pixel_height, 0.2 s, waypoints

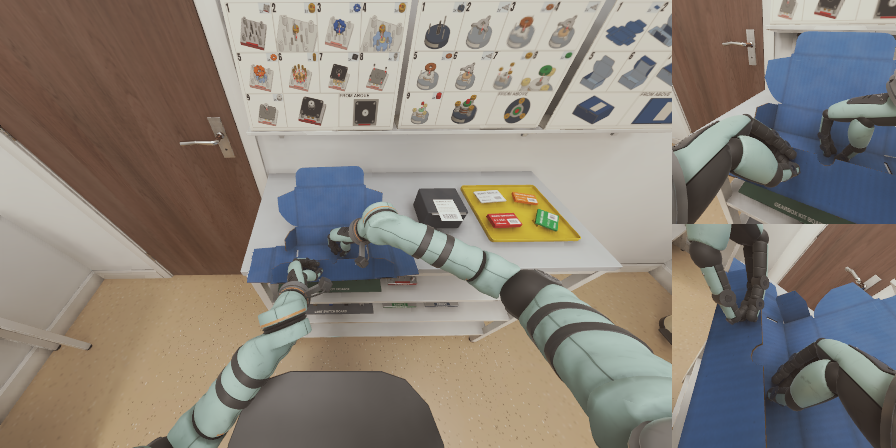R 9 534 352, -1 100 0, -83 0 56, 4, tips 13 30 105, 18 48 105, 3 47 105. L -47 503 283, 55 68 49, 66 1 -75, 4, tips 13 -32 104, 18 -49 106, 4 -48 106. Base. Head 0 45. Camera 549, 0 76 65, 100 0 0

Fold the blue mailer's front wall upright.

R339253006500500499504t500496501i500499500m500500500 L313275044504504495502t500500500i500502499m499495501 B500500500
